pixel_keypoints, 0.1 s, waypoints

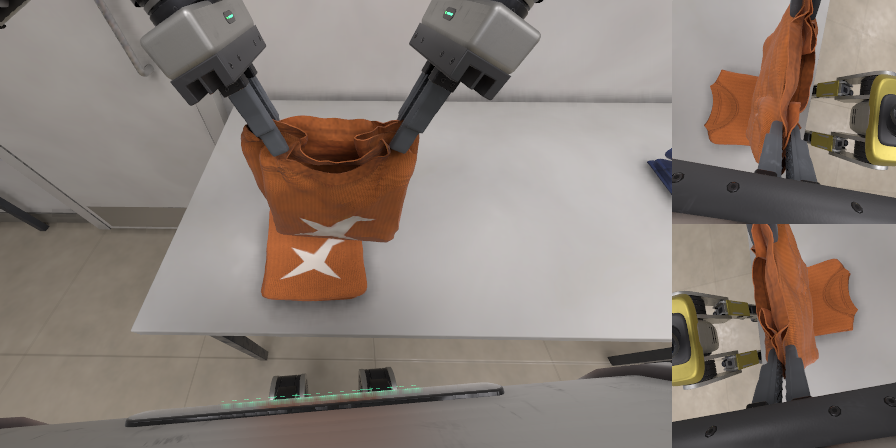R 73 -99 282, -40 65 65, -8 -73 68, 6. L -66 -95 280, 40 63 66, -3 73 -68, 6. Base. Head -4 55. Camera 1272, 0 -57 -82

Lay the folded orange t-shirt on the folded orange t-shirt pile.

R646178496567380495560360505 L359184499439383493444363504 B500500499 E500500
